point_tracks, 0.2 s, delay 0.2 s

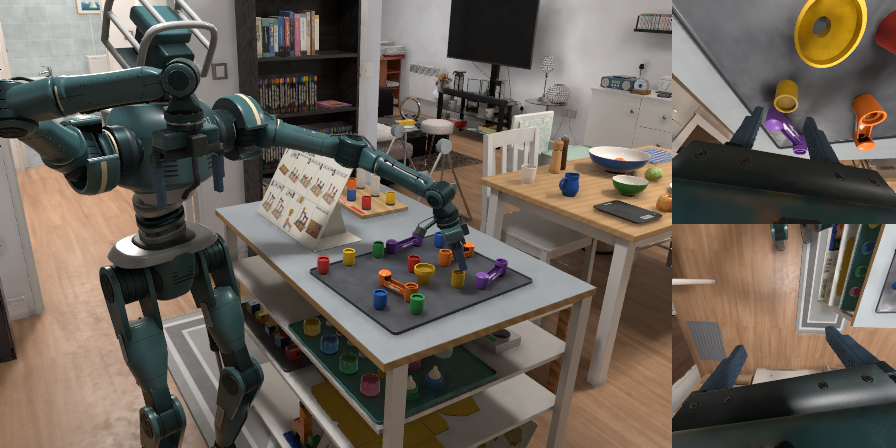R -269 -59 1066, -1 93 38, 70 -26 66, 110. L 346 103 1601, 33 86 38, -4 -39 92, 56. Base. Camera 779, 1 -93 -38
0: (184.5, 127.4, 1.021)
1: (158.6, 199.5, 1.023)
2: (219.5, 183.7, 1.110)
10: (447.8, 222.7, 1.556)
11: (455.7, 253.9, 1.637)
12: (462.2, 266.1, 1.566)
base: (0.000, 0.000, 0.000)

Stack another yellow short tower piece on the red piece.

10: (447.3, 227.4, 1.562)
11: (455.4, 258.3, 1.642)
12: (461.7, 270.6, 1.571)
